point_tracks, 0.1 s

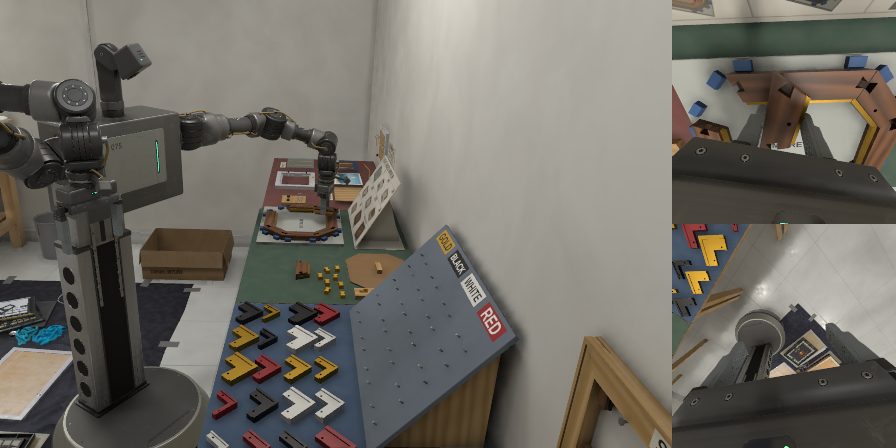R -511 31 1136, -5 93 37, -52 29 -80, 110. L -46 -59 2246, -5 93 36, -22 35 -91, 46. Base. Camera 1643, 5 -93 -37
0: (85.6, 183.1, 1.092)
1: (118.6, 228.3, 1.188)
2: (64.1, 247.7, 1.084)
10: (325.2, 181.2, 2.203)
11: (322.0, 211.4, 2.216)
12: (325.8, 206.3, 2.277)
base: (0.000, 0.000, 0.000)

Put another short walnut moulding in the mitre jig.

0: (85.6, 183.3, 1.092)
1: (118.6, 228.5, 1.188)
2: (64.1, 247.9, 1.084)
10: (324.9, 177.3, 2.261)
11: (320.2, 206.1, 2.281)
12: (327.4, 202.5, 2.329)
